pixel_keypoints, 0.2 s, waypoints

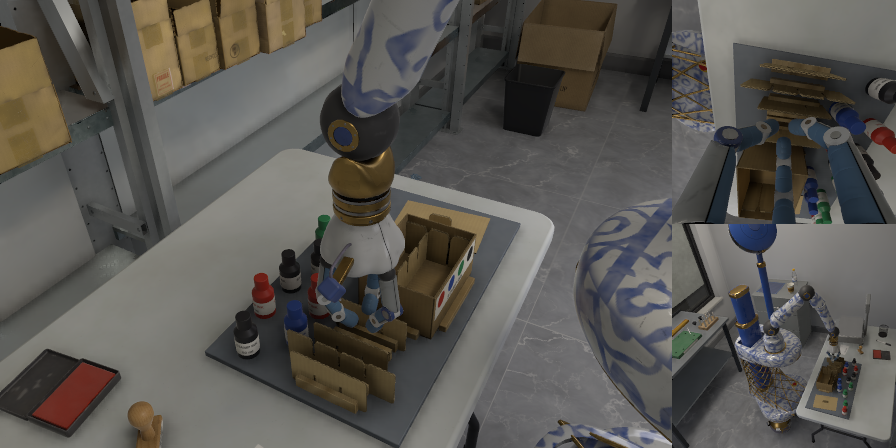R 34 107 685, 5 81 58, -62 -43 65, 14, tips 0 -15 147, 13 7 146, -13 7 146. Base. Camera 1147, -3 -81 -59

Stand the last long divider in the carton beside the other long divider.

R515547468524680472510656470t500500500i500500500m500500500 B500500500
